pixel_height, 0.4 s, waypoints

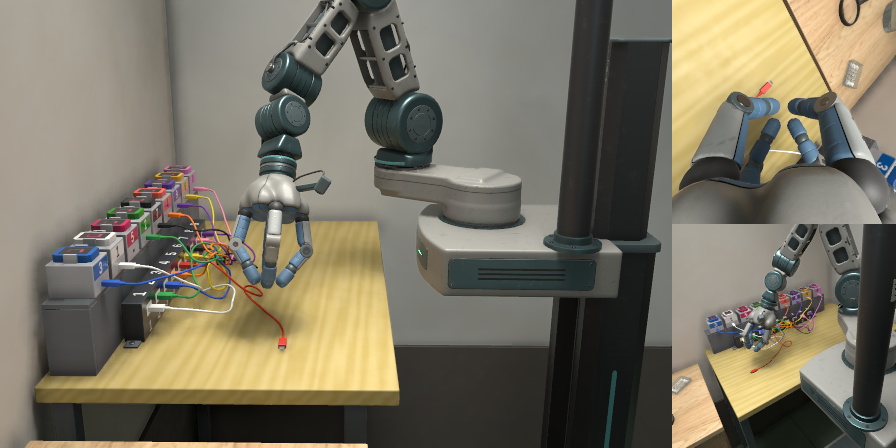R -107 374 1036, -7 86 -51, -99 -13 -9, 22, tips 0 -21 158, 20 0 158, 0 20 158, -20 0 158. Base. Camera 479, 0 27 96, 100 0 0

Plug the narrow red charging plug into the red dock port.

R276287078504482493501t500499500i501500500m500501500r499500500
